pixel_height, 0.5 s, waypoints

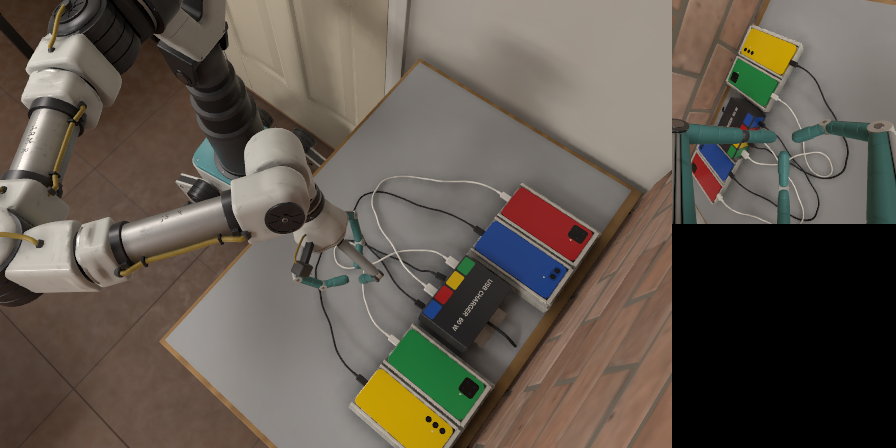R -11 838 219, 36 88 -31, -67 47 57, 24, tips 0 -18 168, 16 10 168, -16 9 168. Camera 955, -6 93 36, 100 6 0

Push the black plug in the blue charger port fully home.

R361271118500500500501t500500500i500500500m500501500
